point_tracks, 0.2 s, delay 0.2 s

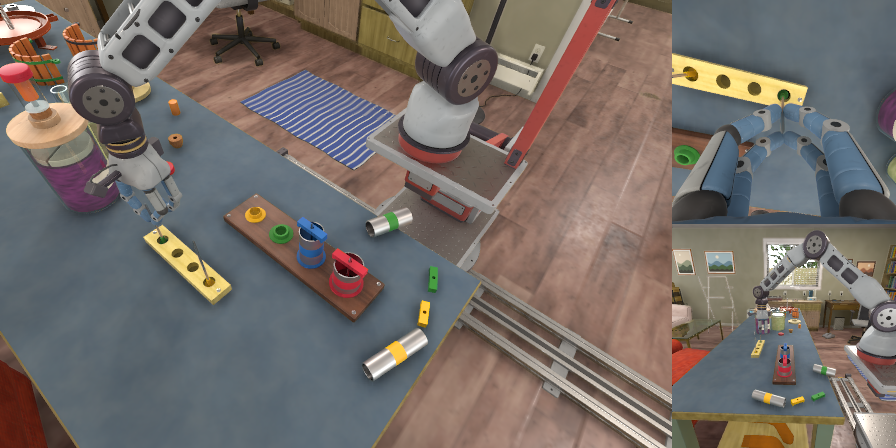R -339 -26 690, -7 64 77, -91 -36 22, 0, tips 18 -9 147, 18 7 147, -18 5 147, -18 -7 146. Camera 623, 6 -64 -77
0: (134.8, 160.6, 0.598)
1: (161.5, 211.1, 0.688)
2: (153.1, 207.4, 0.692)
3: (0.018, -0.009, 0.147)
4: (0.018, 0.007, 0.147)
5: (-0.018, 0.005, 0.147)
6: (-0.018, -0.007, 0.146)

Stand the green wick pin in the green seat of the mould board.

0: (132.5, 155.6, 0.590)
1: (159.8, 207.3, 0.680)
2: (151.3, 203.7, 0.684)
3: (0.018, -0.002, 0.145)
4: (0.018, -0.001, 0.144)
5: (-0.018, -0.003, 0.144)
6: (-0.018, 0.001, 0.144)
